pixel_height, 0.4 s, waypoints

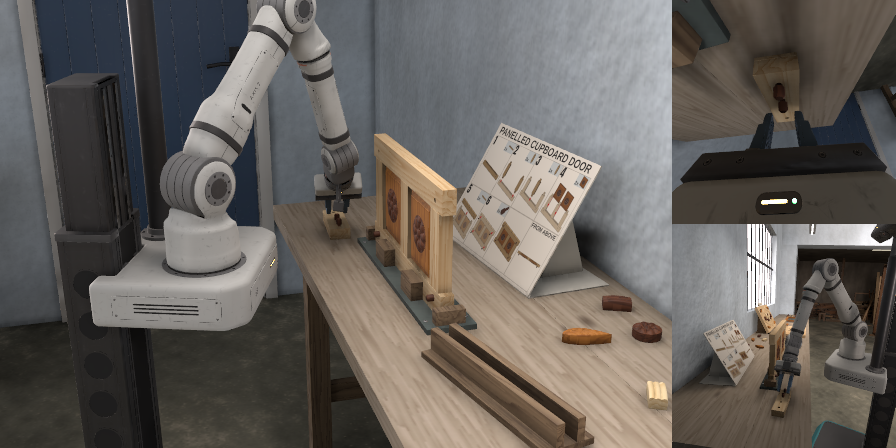R -14 676 2049, -5 77 64, -100 0 -8, 30. Base. Camera 739, -1 33 94, 100 2 0

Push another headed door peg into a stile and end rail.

R336212051499499500500 B501500500
